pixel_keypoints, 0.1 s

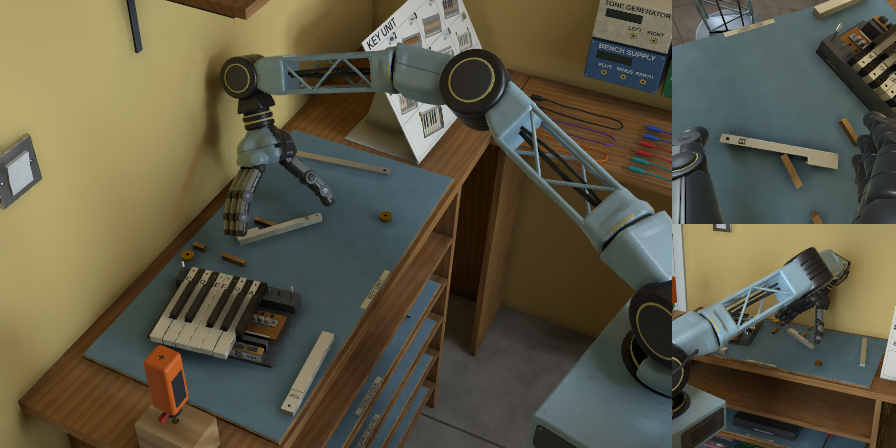R -106 -19 1762, 23 96 16, -85 28 -45, 152, tips 0 -105 168, 30 103 171, 0 103 171, -30 103 170. Camera 1223, 0 -75 -67

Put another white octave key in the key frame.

R432406506483476506407511506t500499499i500500500m500500500r500500500
